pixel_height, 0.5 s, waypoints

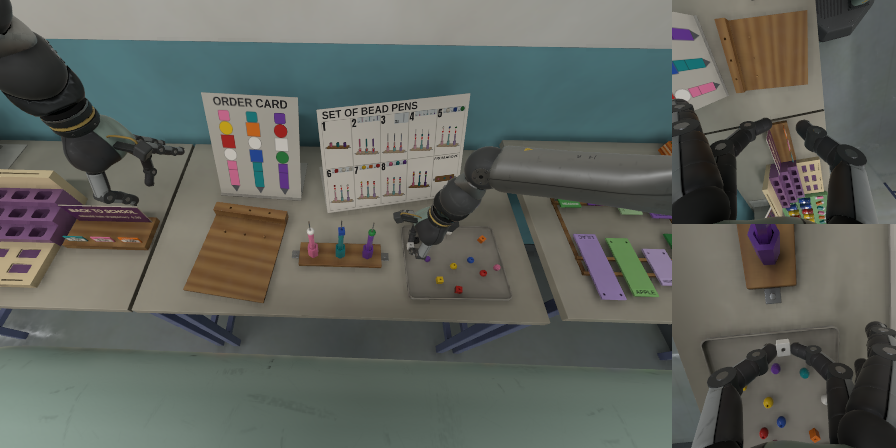R 204 698 359, -18 98 5, 3 -4 100, 13, tips 0 -17 144, 23 92 137, 0 14 146, -23 90 138. L -362 429 336, 1 100 0, -33 0 -94, 27, tips 0 23 144, 23 -100 131, 0 -22 146, -23 -102 129. Base. Head 2 59. Camera 762, 0 86 52, 100 0 0

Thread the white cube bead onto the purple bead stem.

R393220183498486502487t500502499i500498501m500497499r500500500 L138187334500500500501t500500500i500498498r500500500 B500500500
